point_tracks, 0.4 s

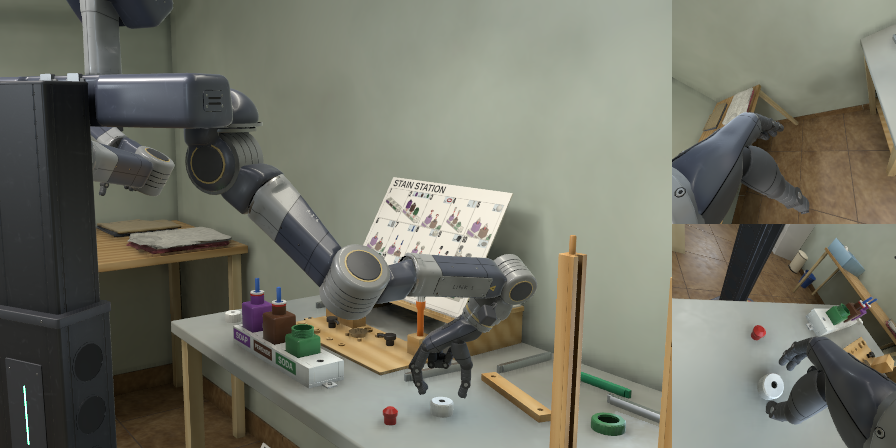R 192 295 1331, 0 99 17, -95 -5 32, 56, tips 15 11 125, 24 82 125, 6 82 125, -10 41 66, -22 39 60. L -576 -93 1955, 0 99 17, -45 15 -88, 96, tips 15 12 123, 21 -106 124, 4 -106 125, -13 -107 122, -28 -104 102. Base. Camera 564, 0 -99 -17
0: (442.9, 322.8, 1.311)
1: (462.4, 389.5, 1.319)
2: (420.9, 384.3, 1.343)
3: (0.015, 0.011, 0.125)
4: (0.024, 0.082, 0.125)
5: (0.006, 0.082, 0.125)
6: (-0.010, 0.041, 0.066)
7: (-0.022, 0.039, 0.060)
10: (115.4, 142.4, 1.936)
11: (101.8, 190.3, 1.904)
12: (132.8, 185.6, 2.007)
13: (0.015, 0.012, 0.123)
14: (0.021, -0.106, 0.124)
15: (0.004, -0.106, 0.125)
16: (-0.013, -0.107, 0.122)
17: (-0.028, -0.104, 0.102)
base: (0.000, 0.000, 0.000)

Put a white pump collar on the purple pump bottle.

0: (442.4, 336.8, 1.315)
1: (461.8, 403.1, 1.324)
2: (420.5, 397.7, 1.348)
3: (0.015, 0.012, 0.125)
4: (0.024, 0.081, 0.125)
7: (-0.021, 0.039, 0.060)
10: (115.4, 142.4, 1.935)
11: (101.8, 190.3, 1.904)
12: (132.8, 185.5, 2.007)
